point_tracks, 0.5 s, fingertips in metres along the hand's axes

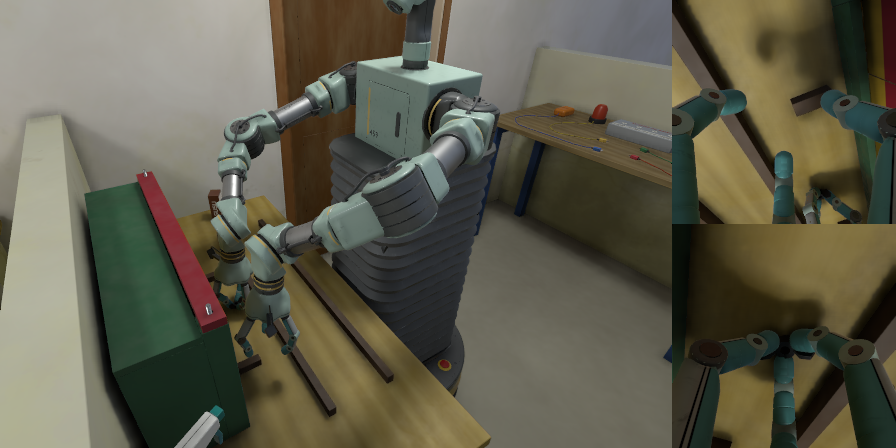R -267 209 1052, -9 85 52, 93 -12 35, 13, tips 0 -13 145, 13 7 146, -13 7 146. L -150 255 854, -11 88 47, -74 24 -62, 69, tips 0 42 146, 37 -21 146, -37 -21 147. Base. Camera 764, 0 -84 -55
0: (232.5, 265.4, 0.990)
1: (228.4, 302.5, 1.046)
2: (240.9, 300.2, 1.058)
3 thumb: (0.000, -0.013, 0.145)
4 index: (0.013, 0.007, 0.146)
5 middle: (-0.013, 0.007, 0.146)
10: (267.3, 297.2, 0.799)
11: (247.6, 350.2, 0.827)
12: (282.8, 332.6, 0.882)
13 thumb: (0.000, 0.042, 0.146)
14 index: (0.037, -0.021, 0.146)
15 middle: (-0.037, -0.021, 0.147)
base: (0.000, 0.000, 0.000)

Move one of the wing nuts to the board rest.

0: (232.5, 265.5, 0.991)
1: (227.2, 302.8, 1.046)
2: (242.0, 300.0, 1.059)
3 thumb: (0.000, -0.017, 0.146)
4 index: (0.016, 0.009, 0.146)
5 middle: (-0.016, 0.009, 0.146)
10: (267.1, 297.0, 0.799)
11: (254.1, 346.8, 0.837)
12: (276.8, 335.5, 0.872)
13 thumb: (0.000, 0.028, 0.146)
14 index: (0.023, -0.013, 0.146)
15 middle: (-0.023, -0.013, 0.146)
